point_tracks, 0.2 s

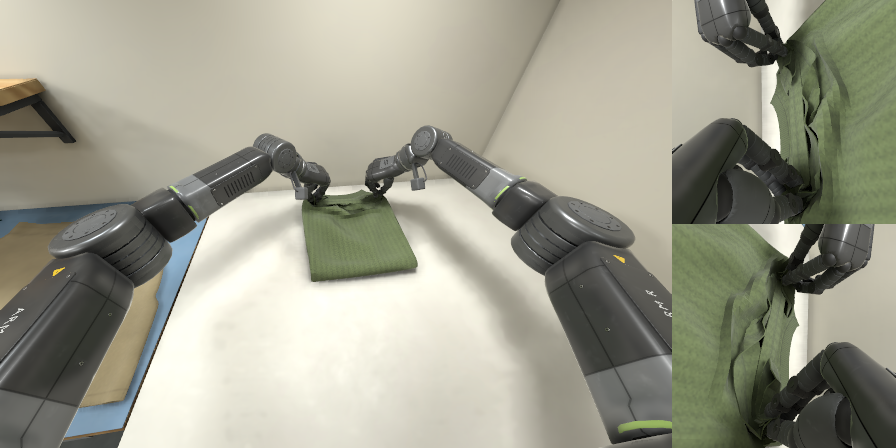R 128 -99 700, 7 46 89, -98 -16 15, 0, tips 13 36 125, 23 48 125, 5 50 126, -12 47 121, -28 49 110. L -65 -82 680, -16 48 86, -87 34 -35, 1, tips 15 -36 126, 24 -52 126, 4 -53 126, -13 -47 122, -28 -49 109. Base. Head -3 35. Camera 474, 1 -71 -70
0: (380.4, 164.8, 0.593)
1: (379.3, 191.7, 0.698)
2: (372.8, 190.9, 0.701)
3: (0.013, 0.036, 0.125)
4: (0.023, 0.048, 0.125)
5: (0.005, 0.050, 0.126)
6: (-0.012, 0.047, 0.121)
7: (-0.028, 0.049, 0.110)
10: (317.4, 169.1, 0.577)
11: (310.4, 197.2, 0.677)
12: (316.7, 195.1, 0.684)
13: (0.015, -0.036, 0.126)
14: (0.024, -0.052, 0.126)
15: (0.004, -0.053, 0.126)
16: (-0.013, -0.047, 0.122)
17: (-0.028, -0.049, 0.109)
base: (0.000, 0.000, 0.000)
head: (-0.052, 0.618)

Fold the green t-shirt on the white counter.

0: (379.9, 164.8, 0.605)
1: (378.5, 192.0, 0.709)
2: (372.1, 191.2, 0.712)
3: (0.017, 0.062, 0.116)
4: (0.020, 0.038, 0.121)
5: (0.005, 0.042, 0.122)
6: (-0.012, 0.047, 0.122)
7: (-0.028, 0.050, 0.110)
10: (316.0, 168.7, 0.588)
11: (310.1, 197.2, 0.687)
12: (316.1, 195.3, 0.694)
13: (0.017, -0.062, 0.116)
14: (0.020, -0.038, 0.121)
15: (0.005, -0.045, 0.122)
16: (-0.013, -0.048, 0.122)
17: (-0.028, -0.050, 0.109)
head: (-0.051, 0.620)
